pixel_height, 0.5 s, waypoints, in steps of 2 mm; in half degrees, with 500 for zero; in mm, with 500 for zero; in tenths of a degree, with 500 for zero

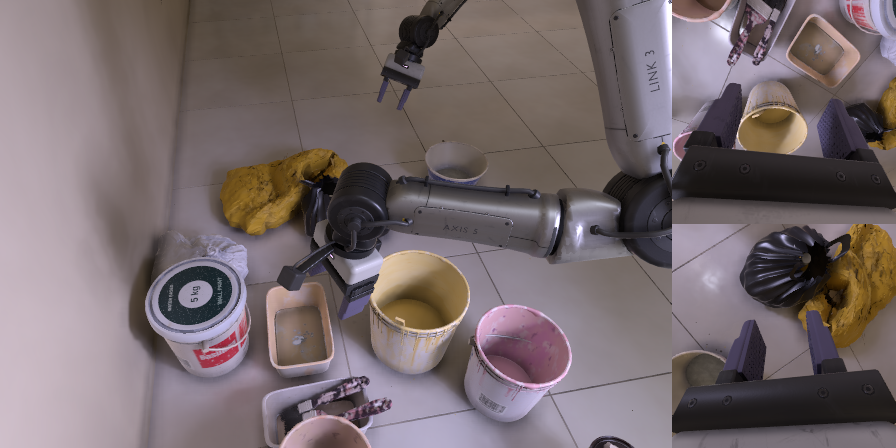R 133 623 1036, -36 80 -47, -93 -28 24, 42. L -2 563 422, -19 98 -1, -52 -9 85, 75. Base. Camera 953, 0 71 70, 100 0 0

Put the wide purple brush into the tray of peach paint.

R390100165 L390375106474539538472 B500500500
